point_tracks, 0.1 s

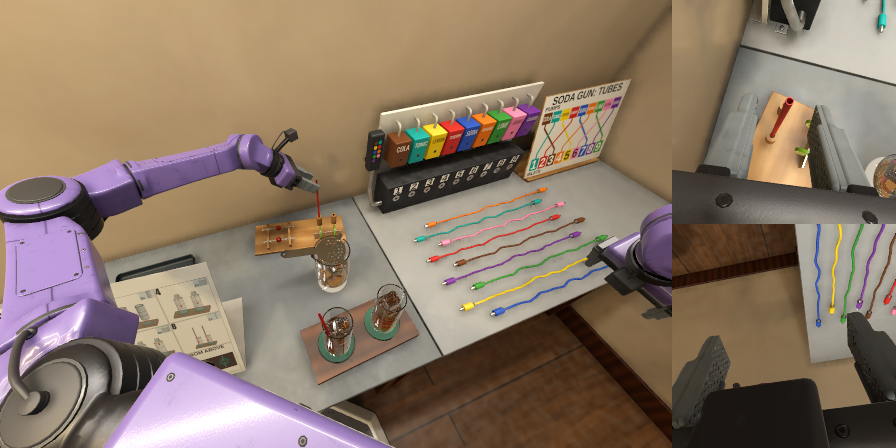R 503 106 458, 47 41 78, -35 -73 59, 94. L -73 -119 753, 64 22 73, 41 71 -57, 41. Base. Head 20 51. Camera 1537, 0 -63 -78
0: (655.7, 263.6, 0.364)
1: (657.2, 313.7, 0.424)
2: (592.2, 257.1, 0.492)
10: (276.1, 165.7, 0.666)
11: (313.6, 188.2, 0.736)
12: (306.1, 175.3, 0.771)
base: (0.000, 0.000, 0.000)
head: (0.348, 0.889)

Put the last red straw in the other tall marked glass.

0: (655.6, 263.6, 0.364)
1: (657.0, 313.7, 0.425)
2: (592.0, 257.1, 0.492)
10: (283.6, 170.1, 0.683)
11: (319.6, 191.5, 0.754)
12: (311.9, 178.7, 0.789)
head: (0.346, 0.889)
